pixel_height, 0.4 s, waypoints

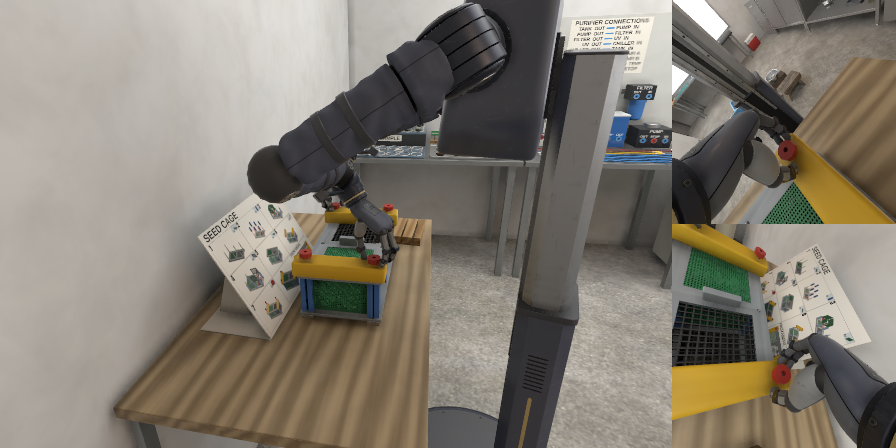R -17 466 1237, 0 100 0, -73 0 -68, 37, tips 15 21 124, 24 73 125, 6 73 125, -10 40 66, -22 39 60. L 74 466 869, -1 100 0, -83 0 55, 38, tips 15 -20 124, 24 -73 126, 7 -73 125, -10 -40 66, -21 -39 60. Base. Camera 647, -1 40 92, 100 3 0

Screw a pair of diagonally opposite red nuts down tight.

R334204181500409500501t500500500i500500500m500501500r500500500l501500500 L373257181501429500501t500501500i500500500m500500500r500500499l500500499
